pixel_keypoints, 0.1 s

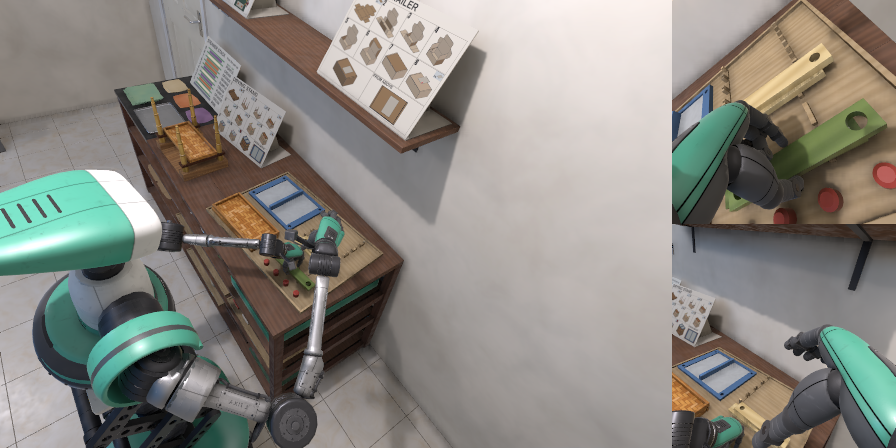R -61 18 1079, -39 8 92, 50 -82 28, 96, tips 15 -12 123, 21 106 124, 4 106 125, -13 107 122, -28 104 102. L -161 165 1407, -12 69 71, -70 45 -56, 24, tips 15 -20 124, 15 -74 126, 6 -43 74, -10 -40 66, -21 -39 60. Base. Camera 1191, 12 -68 -72

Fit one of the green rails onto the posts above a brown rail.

R493503500t500500500i500500500m500500500r500500500l500500500 L458534502451570500462559504t500500500i500500500m500500500r500500500l500500500 B500500500
